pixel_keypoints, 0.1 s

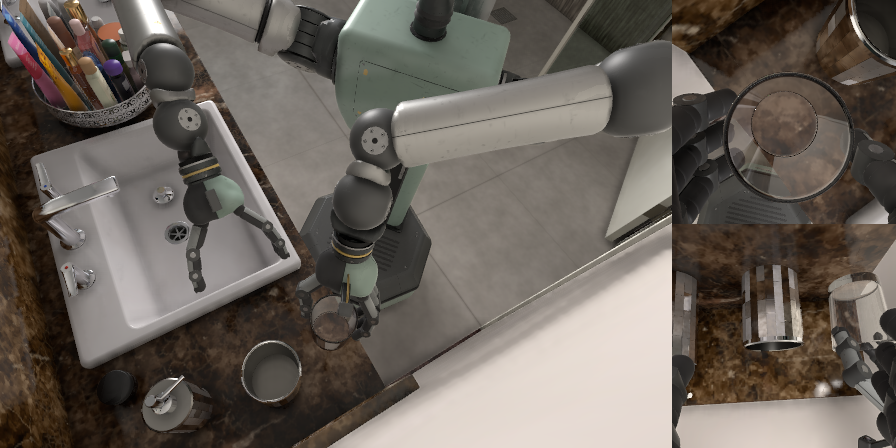R -156 66 627, 32 92 24, 88 -38 27, 122, tips 0 -71 145, 23 69 147, 0 69 147, -23 69 147. L 0 153 633, -15 79 60, -98 -20 2, 72, tips 0 48 145, 23 -38 146, 0 -42 147, -23 -35 147. Camera 744, 7 -47 -88

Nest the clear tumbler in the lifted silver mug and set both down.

R376465500t500500499i500500500m500500500r500500500 L510541422472618431521634431t500481499i500511499m500514499r500508498
